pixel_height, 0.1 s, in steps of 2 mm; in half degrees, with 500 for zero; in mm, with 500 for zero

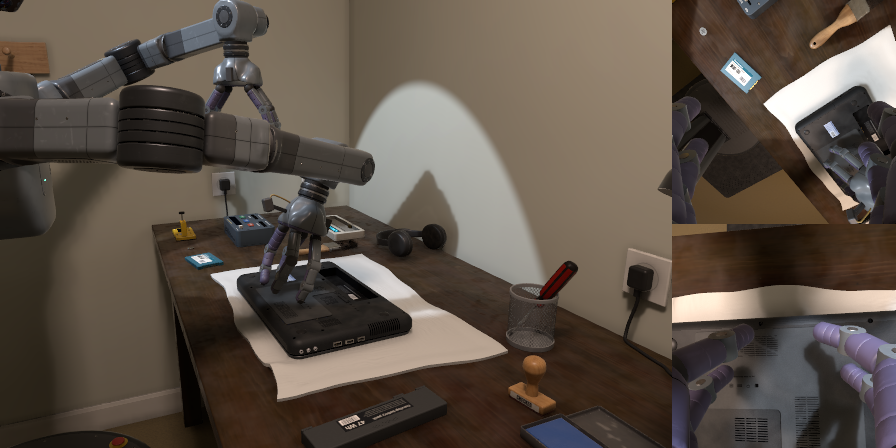R -113 372 968, -34 90 -27, -41 11 90, 54, tips 22 -36 175, 22 37 176, -22 67 174, -22 -62 176. L -234 101 1281, 0 100 1, 98 0 -21, 151, tips 22 88 176, 22 -88 176, -22 -88 176, -22 88 176. Camera 1194, 0 25 97, 100 1 0

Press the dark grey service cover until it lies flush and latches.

R279283411499500500501t500500500i500500500m500495505r500500500 L240133546
